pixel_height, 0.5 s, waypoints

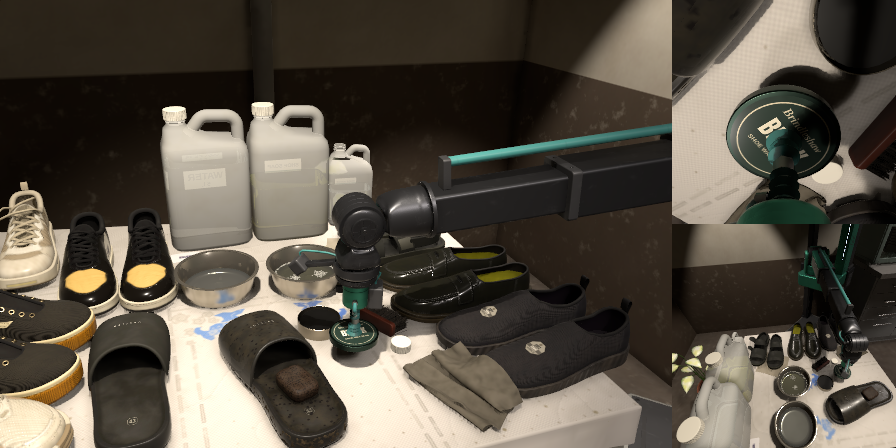R 37 527 735, 0 100 0, 7 0 100, 0. Camera 573, 1 42 91, 100 -2 0

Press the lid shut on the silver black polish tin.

R324292079500500500500
